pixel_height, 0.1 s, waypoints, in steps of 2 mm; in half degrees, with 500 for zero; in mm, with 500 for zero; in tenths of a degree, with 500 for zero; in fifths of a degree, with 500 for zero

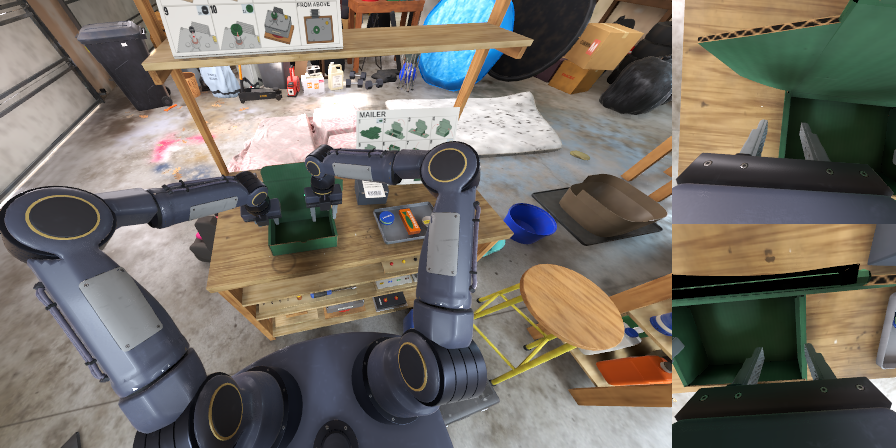R -40 585 495, -1 100 0, 98 1 18, 58. L -231 598 479, -7 95 29, 98 1 19, 46. Base. Head -12 52. Camera 1561, 0 79 62, 100 0 0

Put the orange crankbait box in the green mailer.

R352210493500500500501 L261218496491525496500 B500500500 E501498
